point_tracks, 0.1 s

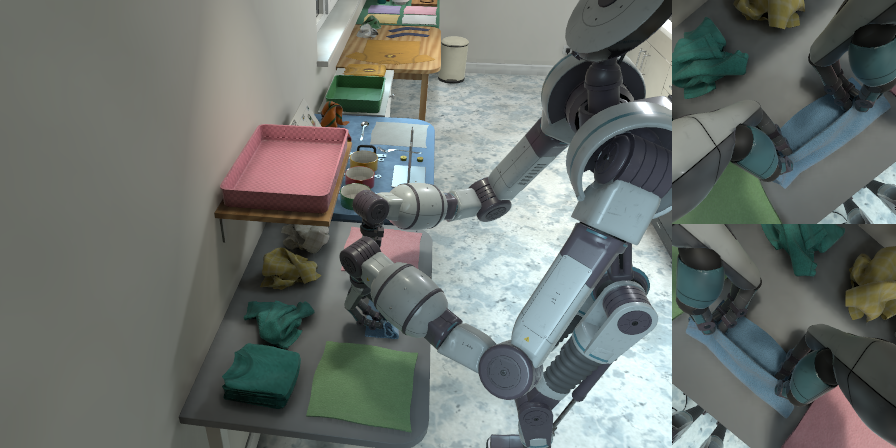R 152 177 1735, 64 68 35, -77 56 30, 0, tips 22 45 153, 31 65 155, 6 64 154. L 128 266 1604, 64 69 34, 72 -38 -58, 0, tips 22 -46 154, 30 -67 155, 6 -66 153. Base. Camera 1892, -1 -83 -56
0: (360.5, 255.1, 1.692)
1: (387.8, 279.7, 1.732)
2: (382.5, 283.2, 1.738)
3: (0.022, 0.045, 0.153)
4: (0.031, 0.065, 0.155)
5: (0.006, 0.064, 0.154)
10: (353.5, 290.3, 1.563)
11: (383.4, 316.9, 1.598)
12: (377.8, 318.9, 1.610)
13: (0.022, -0.046, 0.154)
14: (0.030, -0.067, 0.155)
15: (0.006, -0.066, 0.153)
base: (0.000, 0.000, 0.000)

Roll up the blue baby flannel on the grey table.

0: (360.5, 255.1, 1.693)
1: (390.7, 277.6, 1.729)
2: (379.6, 285.0, 1.741)
3: (0.021, 0.036, 0.153)
4: (0.030, 0.080, 0.154)
5: (0.006, 0.080, 0.155)
10: (353.5, 290.4, 1.563)
11: (386.4, 315.9, 1.591)
12: (374.8, 320.2, 1.616)
13: (0.021, -0.036, 0.153)
14: (0.030, -0.080, 0.154)
15: (0.006, -0.081, 0.154)
